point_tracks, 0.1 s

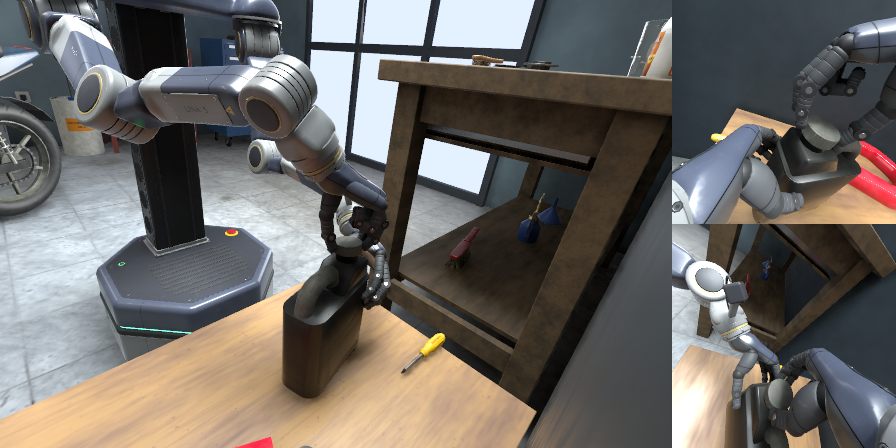R 20 27 511, -8 90 43, 92 -11 39, 37, tips 14 20 124, 24 72 126, 7 72 125, -10 43 56, -22 42 51. L 17 107 558, -49 73 -47, -85 -29 44, 64, tips 16 -8 124, 22 -87 125, 5 -87 125, -11 -87 122, -28 -84 109. Camera 453, 8 -90 -43
0: (355.9, 165.0, 0.459)
1: (330.8, 243.1, 0.500)
2: (363.9, 238.4, 0.522)
3: (0.014, 0.020, 0.124)
4: (0.024, 0.072, 0.126)
5: (0.007, 0.072, 0.125)
6: (-0.010, 0.043, 0.056)
7: (-0.022, 0.042, 0.051)
10: (375.8, 233.5, 0.615)
11: (324.1, 277.5, 0.577)
12: (367.0, 296.1, 0.540)
13: (0.016, -0.008, 0.124)
14: (0.022, -0.087, 0.125)
15: (0.005, -0.087, 0.125)
16: (-0.011, -0.087, 0.122)
17: (-0.028, -0.084, 0.109)

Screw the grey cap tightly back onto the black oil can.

0: (355.6, 168.1, 0.461)
1: (334.9, 244.9, 0.505)
2: (359.0, 241.4, 0.522)
3: (0.017, 0.041, 0.119)
4: (0.023, 0.062, 0.124)
5: (0.007, 0.064, 0.123)
6: (-0.010, 0.044, 0.055)
7: (-0.021, 0.042, 0.051)
10: (374.9, 236.9, 0.618)
11: (327.0, 282.6, 0.578)
12: (361.7, 298.1, 0.548)
13: (0.011, -0.052, 0.112)
14: (0.020, -0.061, 0.122)
15: (0.004, -0.076, 0.123)
16: (-0.011, -0.081, 0.121)
